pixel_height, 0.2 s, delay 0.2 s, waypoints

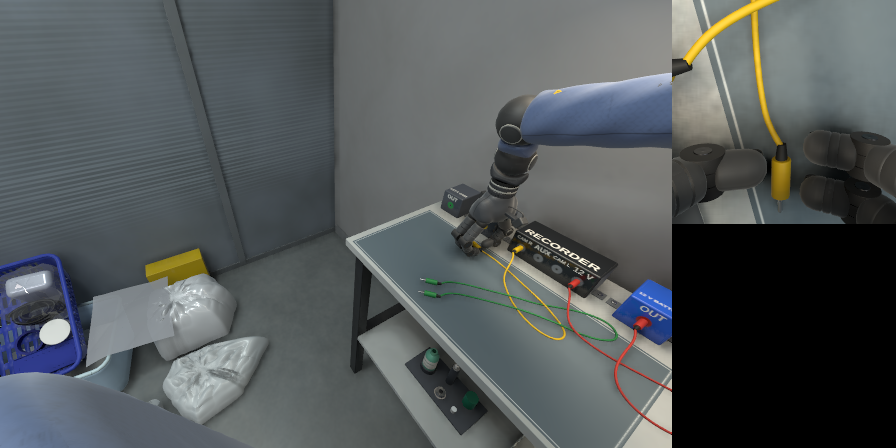R 380 520 568, 0 100 0, -96 0 -27, 21, tips 0 -22 158, 15 21 160, -15 21 160. Base. Camera 524, 0 61 79, 100 0 0

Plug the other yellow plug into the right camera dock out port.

R477248004499499500490t500505500i500495500m500495500 B500500500
